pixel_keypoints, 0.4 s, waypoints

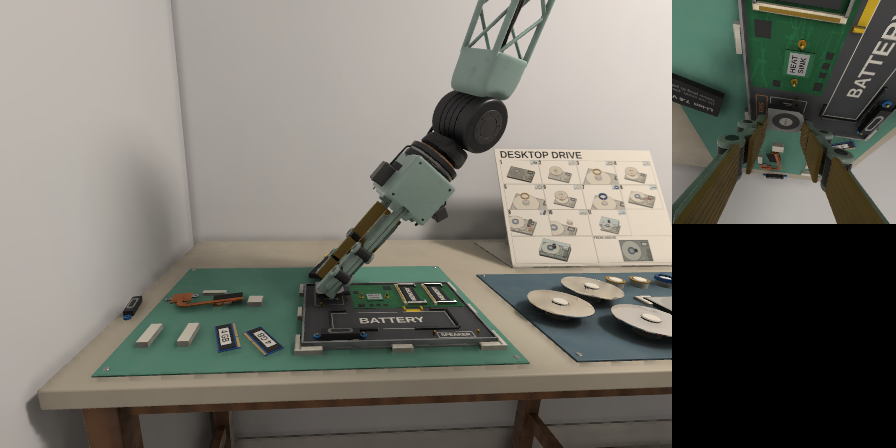R -6 89 597, -64 75 15, 7 25 -97, 48. Base. Camera 288, 1 -97 -25

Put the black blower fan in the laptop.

R541507505494573499497595511
